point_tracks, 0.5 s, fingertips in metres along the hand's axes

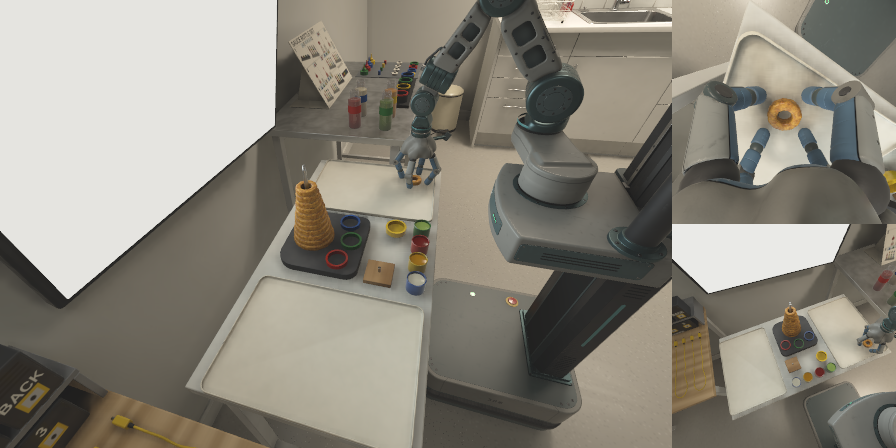R 270 -161 1053, 6 74 67, -51 60 -62, 69, tips 0 -44 158, 44 0 157, 0 44 158, -44 0 157. Base. Camera 632, -6 -74 -67
0: (417.9, 144.5, 0.973)
1: (418.1, 169.9, 1.081)
2: (409.1, 183.0, 1.026)
3 thumb: (0.000, -0.044, 0.158)
4 index: (0.044, 0.000, 0.157)
5 middle: (0.000, 0.044, 0.158)
6 ring: (-0.044, 0.000, 0.157)
base: (0.000, 0.000, 0.000)

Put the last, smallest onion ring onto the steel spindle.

0: (418.0, 144.6, 0.973)
1: (416.6, 172.2, 1.071)
2: (410.8, 180.6, 1.036)
3 thumb: (0.000, -0.026, 0.158)
4 index: (0.028, 0.000, 0.157)
5 middle: (0.000, 0.027, 0.158)
6 ring: (-0.027, 0.000, 0.158)
